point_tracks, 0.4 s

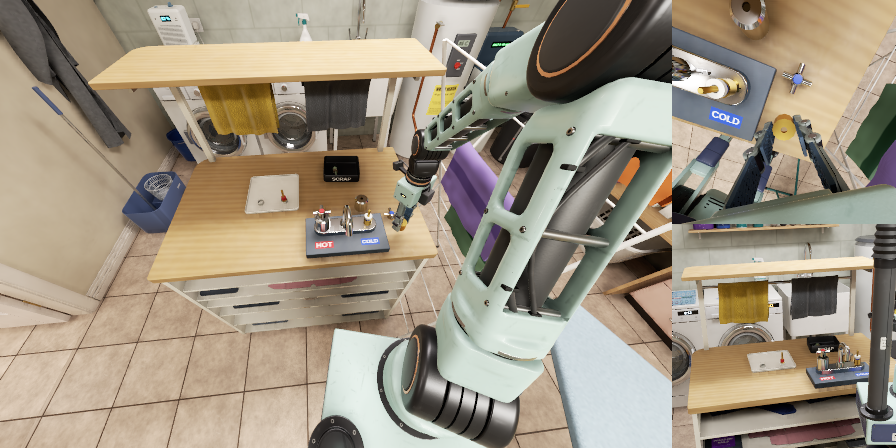R 212 -8 722, 1 60 80, 75 -53 39, 34. Camera 645, 0 -60 -80
0: (410.4, 194.4, 0.626)
1: (395.2, 225.0, 0.712)
2: (405.9, 216.2, 0.733)

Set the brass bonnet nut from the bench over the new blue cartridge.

0: (400.9, 185.2, 0.601)
1: (392.4, 216.2, 0.691)
2: (391.3, 211.2, 0.703)
